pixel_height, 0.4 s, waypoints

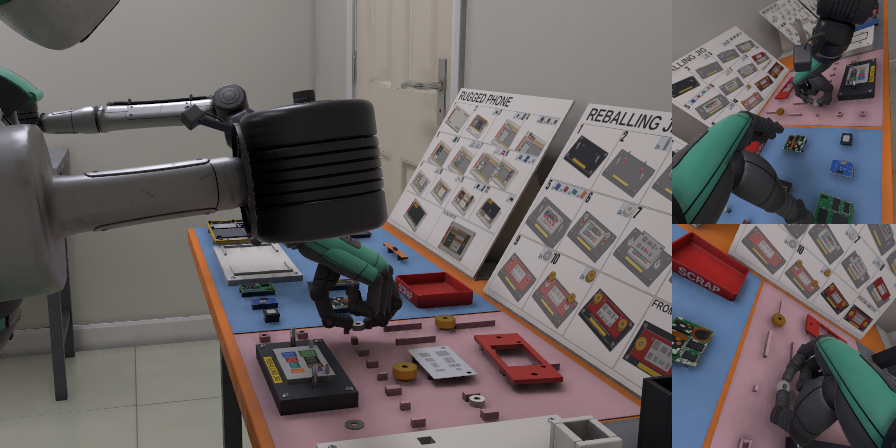R 27 323 886, 3 100 0, 100 -3 1, 3, tips 17 33 106, 18 59 107, 6 44 69, -10 41 61, -22 40 56. L -66 245 1072, 7 95 -29, -79 23 57, 96, tips 15 12 123, 21 -106 124, 4 -106 125, -13 -107 122, -28 -104 102. Base. Camera 335, 0 21 98, 100 0 0

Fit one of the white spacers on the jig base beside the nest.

R327344045500481500498t500501499i500498499m500500500r500500500l500500500 L287232089500500500500 B500500500
